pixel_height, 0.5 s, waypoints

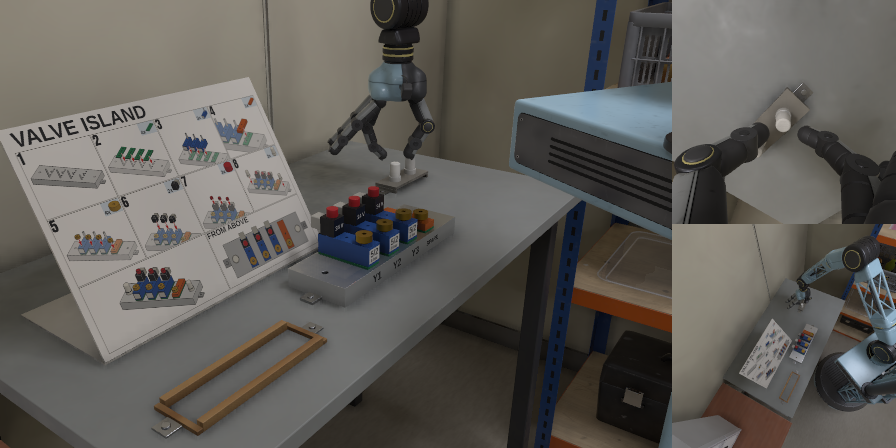R 117 379 1283, 0 100 1, -100 0 -5, 32, tips 0 -29 175, 30 124 157, 0 26 178, -30 124 158. Base. Camera 460, 0 39 92, 100 1 0

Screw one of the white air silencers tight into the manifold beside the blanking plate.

R394159057500500500499t500501501i500501500m500499501r500502499 B500500500
